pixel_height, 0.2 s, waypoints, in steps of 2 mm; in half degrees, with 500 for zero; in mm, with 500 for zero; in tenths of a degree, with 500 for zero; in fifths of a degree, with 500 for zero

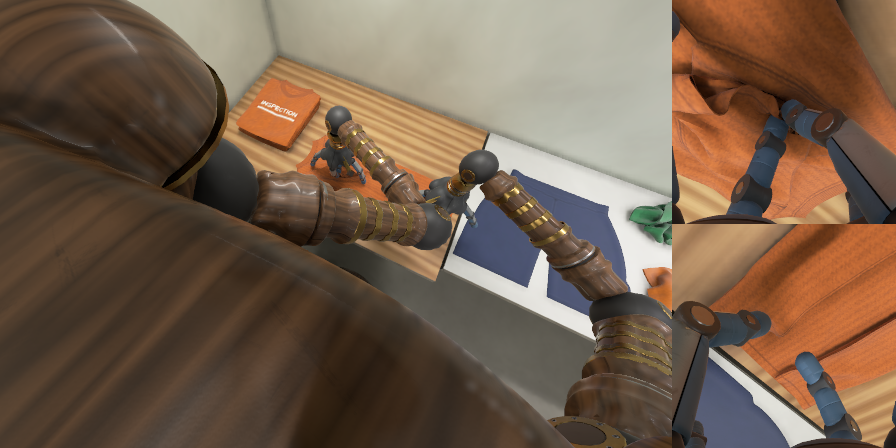R 341 749 310, -1 100 0, 37 0 93, 40, tips 0 -30 179, 145 0 158, 0 30 179, -146 0 157. L 5 823 526, 0 100 -1, -37 -1 -93, 0, tips 0 10 182, 116 0 177, 0 -7 183, -116 0 177. Base. Head 38 70. Camera 1657, 0 94 33, 100 0 0

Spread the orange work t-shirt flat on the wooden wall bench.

R430211454500500500501t500500500i501500499m500500500r500500500 L337171418t500468478i500500500m500544469r500500500 B500500500
